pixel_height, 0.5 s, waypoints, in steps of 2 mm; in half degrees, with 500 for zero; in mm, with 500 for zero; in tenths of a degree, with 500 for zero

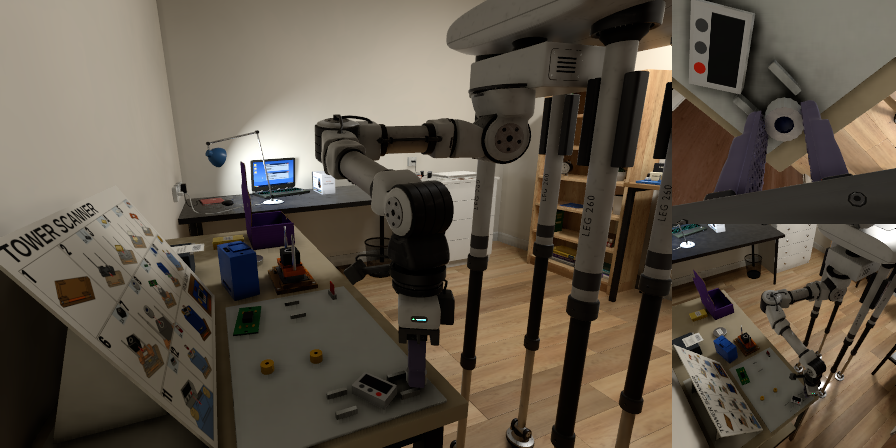R 100 311 407, 1 100 0, 18 0 98, 26. Base. Camera 1160, -1 24 97, 100 3 0

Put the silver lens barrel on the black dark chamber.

R407329449500497500495 B500500500
